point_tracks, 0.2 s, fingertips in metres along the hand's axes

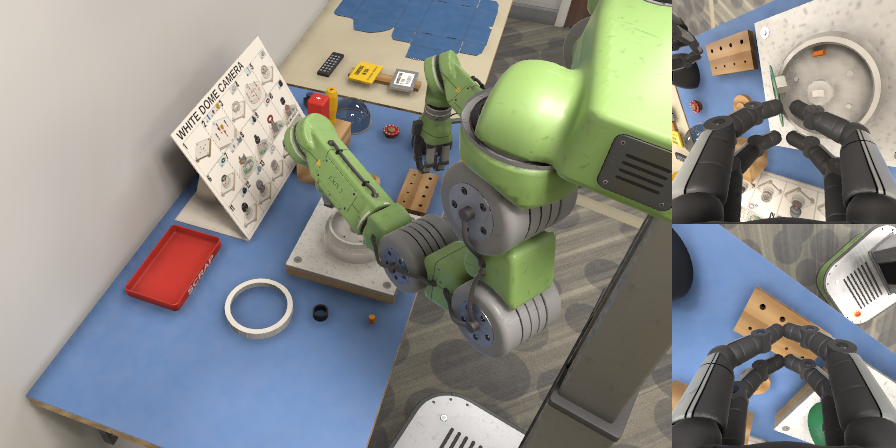R 219 -139 1451, -2 69 72, 26 70 -67, 0, tips 18 -7 146, 18 6 146, -18 6 146, -18 -7 146. L 32 -59 1304, 30 36 88, -42 88 -21, 6, tips 18 13 145, 18 -9 144, -18 -10 145, -18 10 145. Base. Camera 1042, 2 -69 -72
0: (434.3, 123.4, 1.365)
1: (425.9, 161.8, 1.458)
2: (428.9, 167.1, 1.444)
3 thumb: (0.018, -0.007, 0.146)
4 index: (0.018, 0.006, 0.146)
5 middle: (-0.018, 0.006, 0.146)
6 ring: (-0.018, -0.007, 0.146)
10: (332.9, 170.8, 1.198)
11: (347.7, 200.4, 1.301)
12: (352.7, 189.9, 1.307)
13 thumb: (0.018, 0.013, 0.145)
14 index: (0.018, -0.009, 0.144)
15 middle: (-0.018, -0.010, 0.145)
16 ring: (-0.018, 0.010, 0.145)
base: (0.000, 0.000, 0.000)

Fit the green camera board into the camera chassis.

0: (434.2, 123.4, 1.364)
1: (425.8, 161.7, 1.458)
2: (428.9, 167.2, 1.444)
3 thumb: (0.018, -0.004, 0.144)
4 index: (0.018, 0.003, 0.145)
5 middle: (-0.018, 0.003, 0.145)
6 ring: (-0.018, -0.004, 0.145)
10: (334.8, 169.4, 1.203)
11: (348.9, 200.0, 1.306)
12: (355.1, 185.9, 1.313)
13 thumb: (0.018, 0.015, 0.146)
14 index: (0.018, -0.015, 0.146)
15 middle: (-0.018, -0.015, 0.147)
16 ring: (-0.018, 0.015, 0.147)
